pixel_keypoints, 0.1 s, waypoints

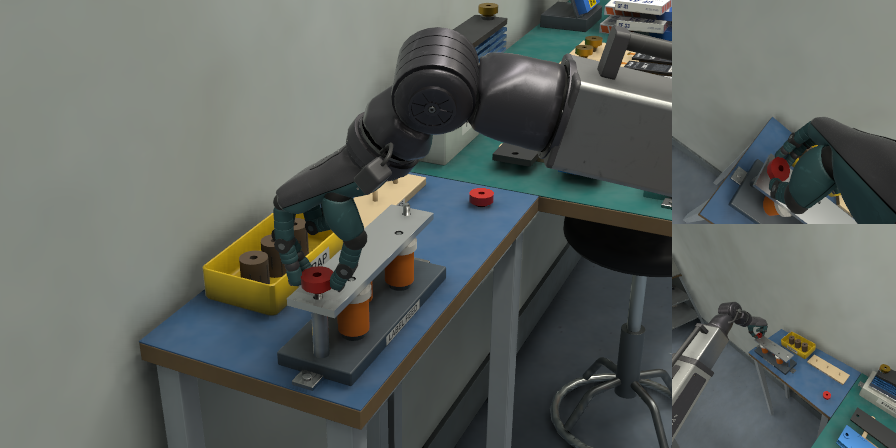R -17 46 942, 3 89 46, -88 -19 44, 23, tips 14 29 122, 24 67 123, 6 66 123, -8 29 64, -17 31 56. Base. Camera 575, -4 -89 -45

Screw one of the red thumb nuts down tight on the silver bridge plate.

R476401500495580503469570496t502516496i498490498m500494498r500500499l500500501 B500500500
